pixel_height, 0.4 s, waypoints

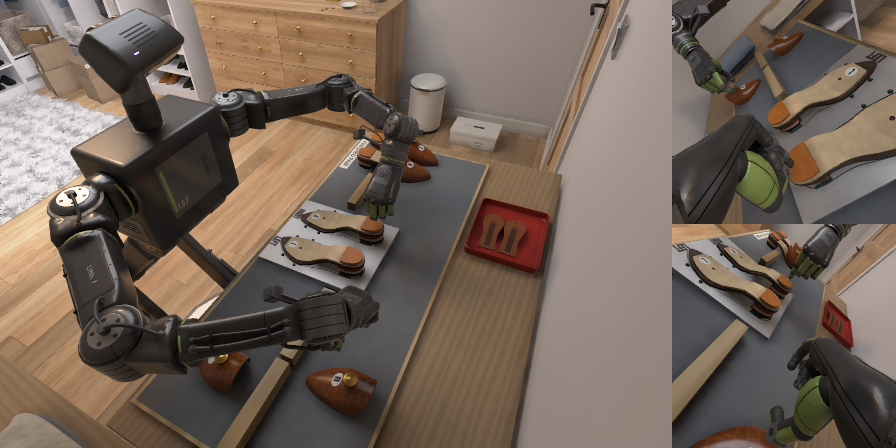R -8 672 414, 1 100 1, 46 -2 89, 33, tips 15 13 110, 15 80 111, 7 43 74, -10 40 66, -21 39 59. L 66 672 731, 1 100 -1, 48 0 88, 0, tips 21 -44 81, 17 -48 125, 6 -43 74, -10 -40 67, -22 -39 60. Base. Camera 775, -3 69 72, 100 5 0

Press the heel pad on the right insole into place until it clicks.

R339366103499499501501t500500500i500499500m500500500r500500500l500500500 L374215103500500500500t500500500i500499500m500499501r500500500l500501500 B500500500
